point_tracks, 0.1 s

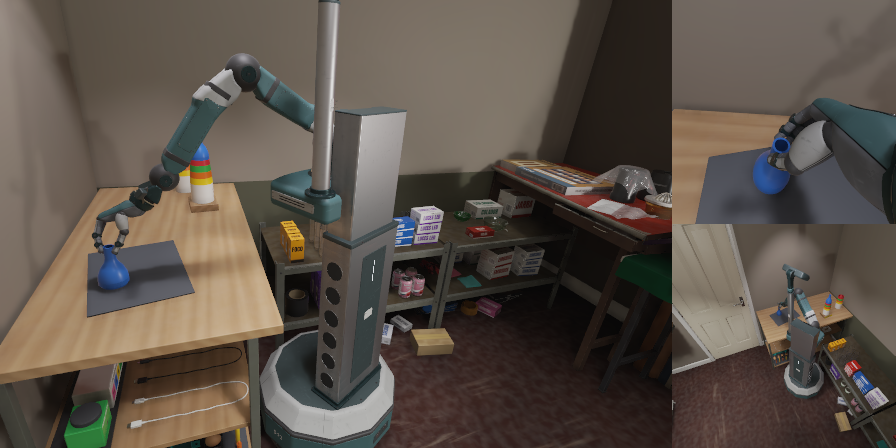R -601 65 990, -10 99 -11, -99 -9 6, 19, tips 16 28 124, 22 61 125, 4 63 125. Base. Camera 1403, 6 -92 -40
0: (114.8, 203.1, 1.003)
1: (114.4, 248.4, 0.989)
2: (100.1, 247.0, 0.991)
3: (0.016, 0.028, 0.124)
4: (0.022, 0.061, 0.125)
5: (0.004, 0.063, 0.125)
base: (0.000, 0.000, 0.000)

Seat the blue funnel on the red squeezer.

0: (115.5, 195.2, 1.013)
1: (111.8, 239.8, 0.999)
2: (103.2, 238.8, 1.001)
3: (0.018, 0.056, 0.114)
4: (0.020, 0.044, 0.118)
5: (0.005, 0.053, 0.121)
